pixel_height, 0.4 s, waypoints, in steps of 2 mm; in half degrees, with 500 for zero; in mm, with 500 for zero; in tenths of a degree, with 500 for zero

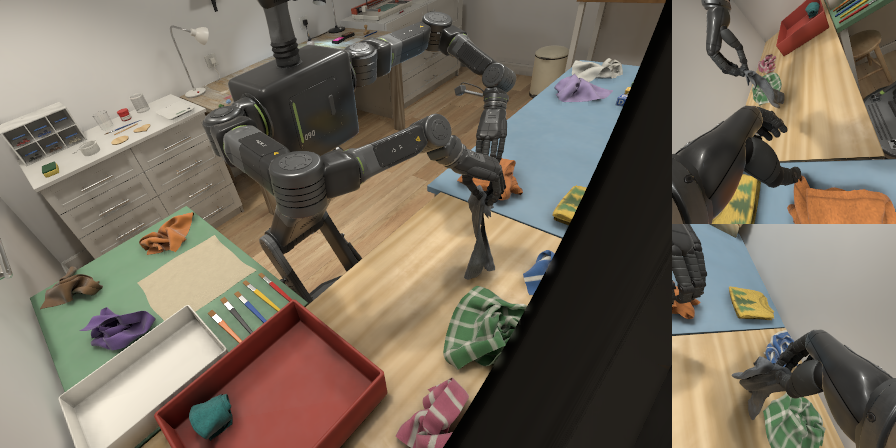R 248 589 737, 10 100 -1, 99 -10 -7, 2, tips 16 42 122, 21 59 125, 4 58 125, -13 54 122, -28 56 109. L 323 651 985, -3 100 -7, 39 7 92, 60, tips 15 -9 124, 21 -84 125, 4 -84 125, -13 -85 122, -28 -87 109. Base. Camera 1619, -11 64 76, 99 17 0

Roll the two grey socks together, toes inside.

R463205502501495506498t501512495i499489496m501496498r500500500l500500500 L482157484t500500500i500500500m500500500r500500500l500500500 B500500500
